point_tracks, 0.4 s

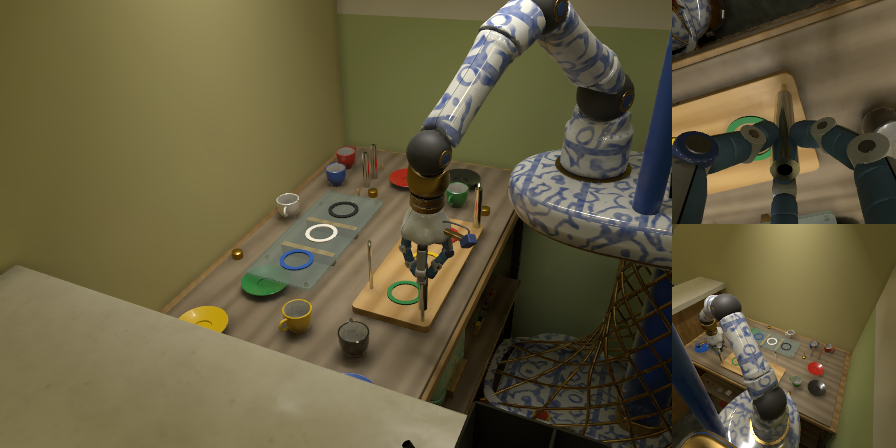R 164 92 1124, 5 83 55, -96 18 -19, 11, tips 0 -13 146, 11 7 146, -12 7 146. Base. Camera 839, -7 -84 -53
0: (425.2, 218.7, 1.058)
1: (430.6, 270.8, 1.127)
2: (415.2, 274.0, 1.121)
3: (0.000, -0.013, 0.146)
4: (0.011, 0.007, 0.146)
5: (-0.012, 0.007, 0.146)
base: (0.000, 0.000, 0.000)

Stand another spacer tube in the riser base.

0: (426.2, 233.8, 1.075)
1: (428.2, 284.8, 1.143)
2: (418.3, 286.9, 1.139)
3: (-0.001, -0.005, 0.142)
4: (-0.001, 0.002, 0.139)
5: (0.001, 0.000, 0.138)
